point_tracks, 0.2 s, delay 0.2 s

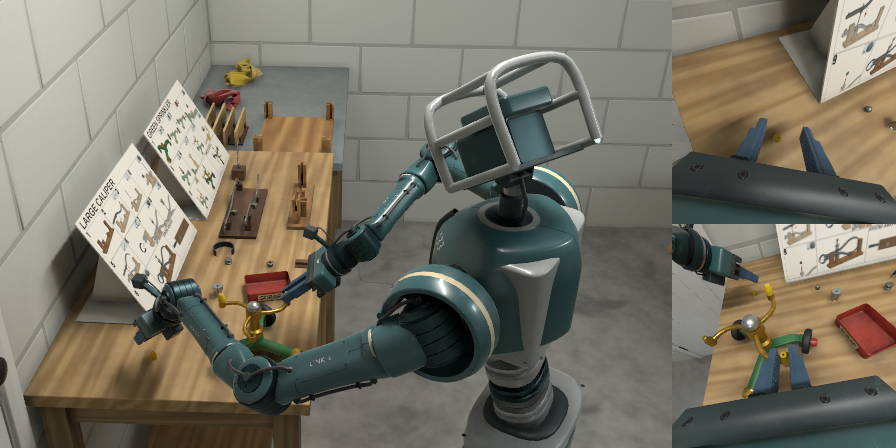R -105 153 1694, -77 53 34, 3 -51 86, 14. L -397 232 1659, -47 45 76, 67 -38 64, 46. Base. Camera 1111, 1 -86 -51
0: (329.4, 264.5, 1.653)
1: (286.4, 297.5, 1.680)
2: (287.6, 288.4, 1.709)
10: (166.5, 311.3, 1.568)
11: (161.9, 324.4, 1.681)
12: (136.4, 338.9, 1.638)
base: (0.000, 0.000, 0.000)

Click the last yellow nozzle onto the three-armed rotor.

0: (329.3, 264.5, 1.653)
1: (286.5, 296.6, 1.683)
2: (287.5, 289.3, 1.706)
10: (166.6, 321.2, 1.583)
11: (162.0, 333.8, 1.695)
12: (136.4, 348.0, 1.652)
